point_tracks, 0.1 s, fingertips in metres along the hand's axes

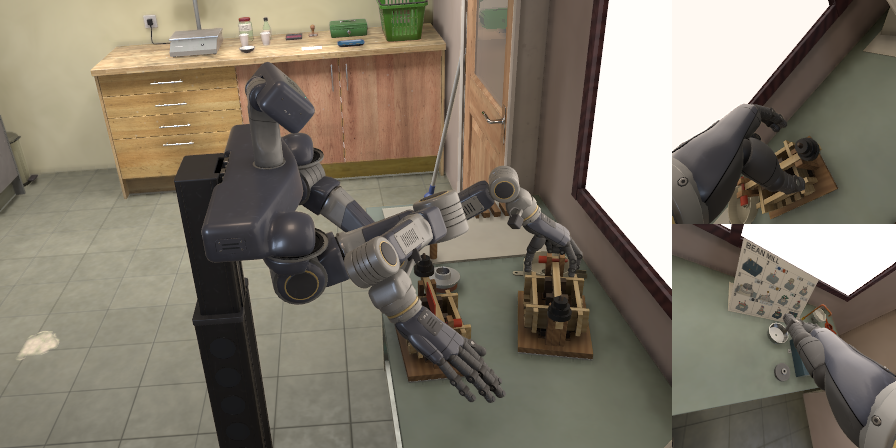R 174 257 1110, 5 87 49, 87 20 -46, 28, tips 56 104 74, 27 141 100, 4 153 102, -18 144 97, -40 121 87. L 496 103 1528, 8 87 49, -97 -5 25, 80, tips 15 1 124, 24 -94 126, 7 -94 125, -10 -40 66, -21 -39 60. Base. Camera 1908, -7 -88 -48
0: (440.1, 318.9, 1.051)
1: (425.2, 371.5, 1.121)
2: (452.0, 380.3, 1.099)
3 thumb: (0.056, 0.104, 0.074)
4 index: (0.027, 0.141, 0.100)
5 middle: (0.004, 0.153, 0.102)
6 ring: (-0.018, 0.144, 0.097)
7 little: (-0.040, 0.121, 0.087)
10: (553.3, 222.7, 1.469)
11: (526.5, 266.2, 1.541)
12: (571.9, 269.1, 1.516)
13 thumb: (0.015, 0.001, 0.124)
14 index: (0.024, -0.094, 0.126)
15 middle: (0.007, -0.094, 0.125)
16 ring: (-0.010, -0.040, 0.066)
17 little: (-0.021, -0.039, 0.060)
base: (0.000, 0.000, 0.000)

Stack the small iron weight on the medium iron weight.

0: (440.1, 318.9, 1.051)
1: (425.2, 371.5, 1.121)
2: (451.9, 380.3, 1.099)
4 index: (0.027, 0.144, 0.096)
5 middle: (0.005, 0.153, 0.102)
7 little: (-0.040, 0.123, 0.084)
10: (536.8, 218.7, 1.461)
11: (510.3, 262.4, 1.533)
12: (555.7, 265.5, 1.508)
13 thumb: (0.014, 0.001, 0.124)
14 index: (0.024, -0.094, 0.125)
17 little: (-0.021, -0.040, 0.059)
